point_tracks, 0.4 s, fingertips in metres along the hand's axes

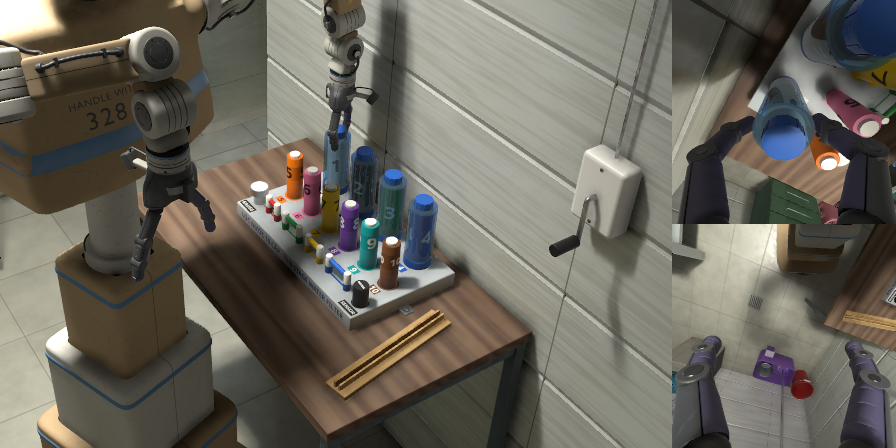R -236 34 1423, -4 79 61, 61 -47 64, 126, tips 0 -74 146, 0 74 147. L 9 -203 2269, -4 79 61, -33 57 -75, 55, tips 0 36 146, 0 -36 146. Base. Camera 1410, 4 -79 -61
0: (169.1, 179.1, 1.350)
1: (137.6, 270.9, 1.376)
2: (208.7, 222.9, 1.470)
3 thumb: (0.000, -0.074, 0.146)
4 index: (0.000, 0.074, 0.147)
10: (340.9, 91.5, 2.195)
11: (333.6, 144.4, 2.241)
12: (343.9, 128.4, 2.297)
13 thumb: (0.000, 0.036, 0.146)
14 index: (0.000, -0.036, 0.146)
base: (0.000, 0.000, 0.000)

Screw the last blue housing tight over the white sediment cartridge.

0: (168.3, 178.7, 1.350)
1: (136.8, 270.5, 1.376)
2: (207.8, 222.6, 1.470)
10: (339.4, 91.4, 2.197)
11: (329.0, 141.4, 2.251)
12: (344.6, 131.1, 2.289)
13 thumb: (0.000, 0.016, 0.141)
14 index: (0.000, -0.007, 0.138)
